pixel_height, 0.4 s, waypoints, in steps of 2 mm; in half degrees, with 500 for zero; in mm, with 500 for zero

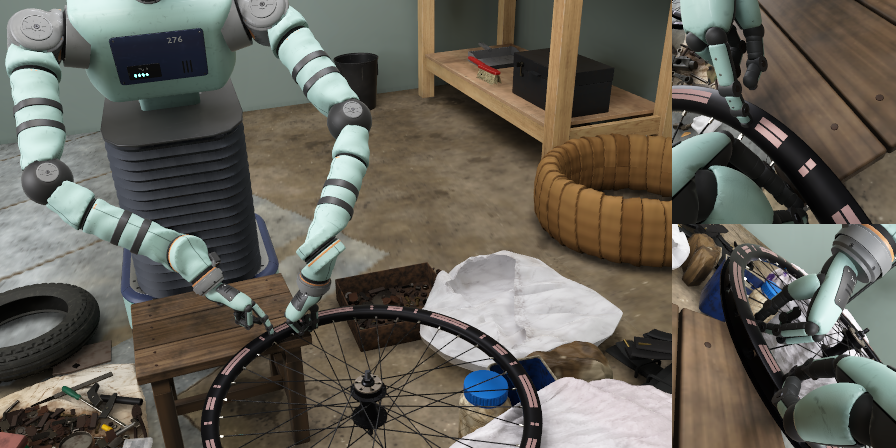R -232 798 1107, 10 99 -4, 88 -11 -46, 0, tips 28 65 79, 24 92 102, 5 34 54. L -101 802 1119, 30 89 33, 83 -42 38, 0, tips 13 -34 103, 15 -44 105, 5 -37 58. Camera 1116, -3 45 89, 100 6 0

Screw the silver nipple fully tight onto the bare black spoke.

R245333157500501501500t500500500i497494502m500500501 L311326156500500500504t500507501i499492501m500500504
